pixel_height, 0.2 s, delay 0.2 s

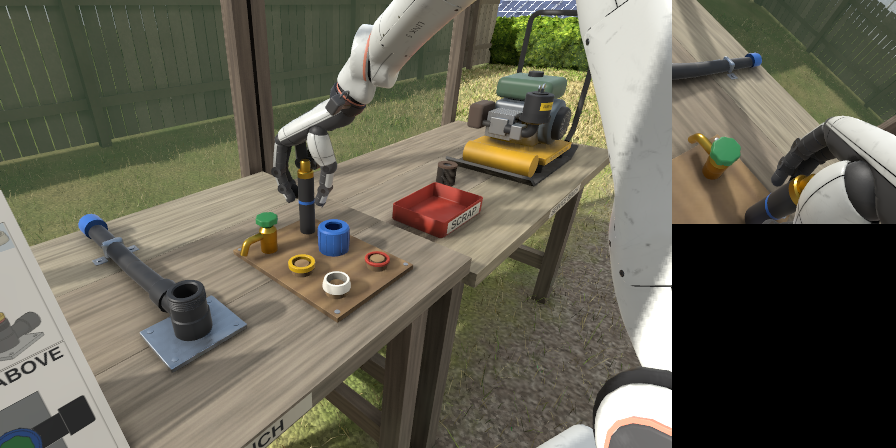R -59 331 736, 1 100 0, -87 1 49, 41, tips 22 35 177, 34 97 178, 9 97 178, -14 58 94, -31 56 85. Base. Camera 427, 0 48 88, 100 0 0

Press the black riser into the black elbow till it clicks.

R306191100500499501491t500505500i500494500m500495500r500500499l500500500 B500500500
